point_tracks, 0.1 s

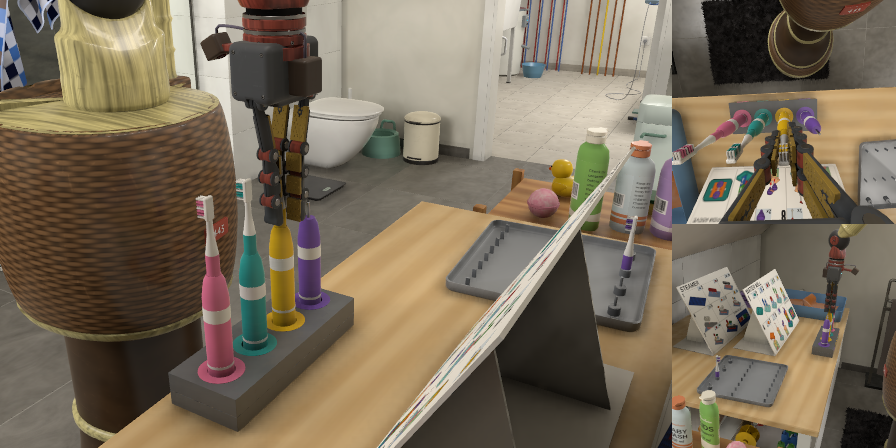R -61 -21 748, 0 92 39, 51 -33 79, 11. Base. Camera 1262, 0 -92 -39
0: (276.3, 95.9, 0.701)
1: (271.3, 208.0, 0.735)
2: (287.5, 199.4, 0.760)
base: (0.000, 0.000, 0.000)

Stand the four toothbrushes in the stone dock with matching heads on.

0: (276.0, 99.6, 0.703)
1: (274.0, 209.7, 0.741)
2: (284.6, 204.0, 0.757)
